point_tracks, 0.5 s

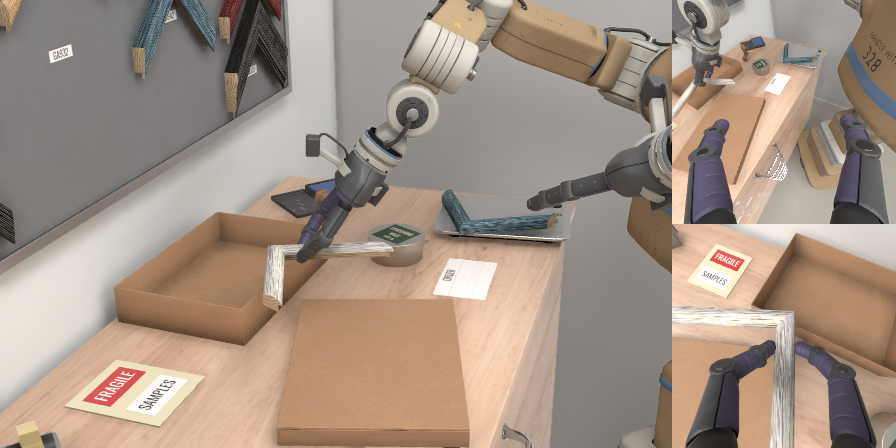R -41 31 1201, -58 76 30, -3 -39 92, 18, tips 0 -16 146, 0 18 146. L 284 -26 948, -15 21 97, 99 -5 16, 126, tips 0 75 146, 0 -74 147. Camera 605, -3 -92 -39
0: (357.2, 177.1, 1.165)
1: (304.4, 252.3, 1.184)
2: (304.4, 240.6, 1.218)
3: (0.000, -0.016, 0.146)
4: (0.000, 0.018, 0.146)
10: (660.8, 167.4, 0.832)
11: (668.1, 194.8, 0.959)
12: (538.4, 201.4, 0.936)
13: (0.000, 0.075, 0.146)
14: (0.000, -0.074, 0.147)

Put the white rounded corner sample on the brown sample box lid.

0: (395.8, 221.0, 1.117)
1: (344.3, 301.8, 1.128)
2: (339.8, 293.7, 1.149)
3: (0.000, 0.001, 0.137)
4: (0.000, -0.008, 0.133)
10: (661.5, 167.5, 0.831)
11: (668.6, 195.1, 0.959)
12: (538.9, 201.6, 0.935)
